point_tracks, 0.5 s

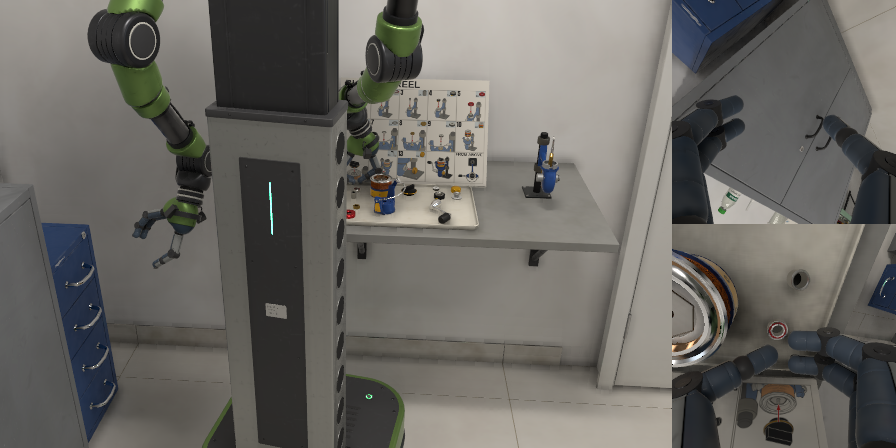R 53 -113 1962, -17 90 41, -96 -5 -28, 7, tips 0 -14 130, 12 12 130, -12 10 130. L -429 54 1632, -70 66 28, 53 74 -42, 72, tips 0 45 145, 12 -44 146, -12 -44 146. Base. Camera 1567, 0 -89 -45
0: (362.2, 141.3, 1.913)
1: (359.0, 182.6, 1.966)
2: (349.5, 181.9, 1.958)
3: (0.000, -0.014, 0.130)
4: (0.012, 0.012, 0.130)
5: (-0.012, 0.010, 0.130)
10: (181.8, 211.9, 1.598)
11: (157.2, 261.8, 1.613)
12: (140.3, 231.7, 1.651)
13: (0.000, 0.045, 0.145)
14: (0.012, -0.044, 0.146)
15: (-0.012, -0.044, 0.146)
base: (0.000, 0.000, 0.000)

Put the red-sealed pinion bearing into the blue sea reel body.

0: (363.4, 140.5, 1.907)
1: (362.6, 182.2, 1.962)
2: (348.3, 181.1, 1.950)
3: (0.000, -0.020, 0.129)
4: (0.012, 0.018, 0.130)
5: (-0.012, 0.019, 0.130)
10: (181.8, 212.0, 1.598)
11: (157.3, 261.9, 1.613)
12: (140.3, 231.6, 1.651)
13: (0.000, 0.046, 0.145)
14: (0.012, -0.045, 0.146)
